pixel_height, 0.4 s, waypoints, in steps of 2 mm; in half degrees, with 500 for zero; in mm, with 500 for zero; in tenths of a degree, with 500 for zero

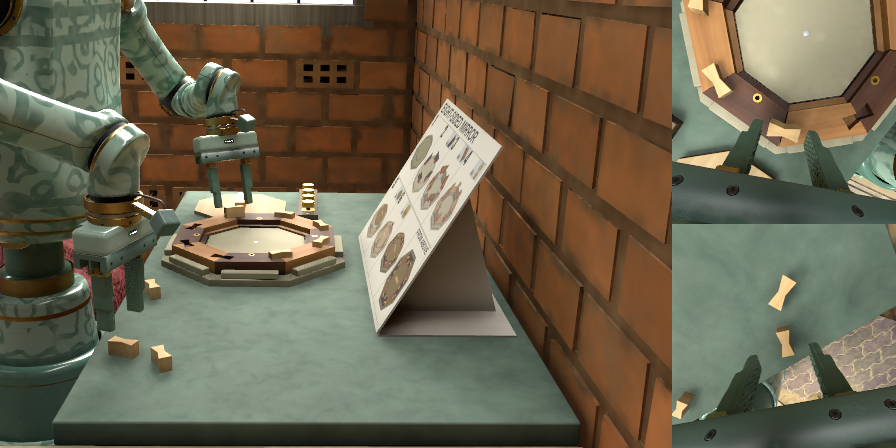R -262 405 924, 0 100 0, -33 0 -95, 54. L -183 396 1427, 15 96 -23, -90 4 -43, 47. Base. Camera 1284, 1 29 96, 100 -2 0

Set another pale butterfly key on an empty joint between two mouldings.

R120311439 L234197446525502516500 B500500500
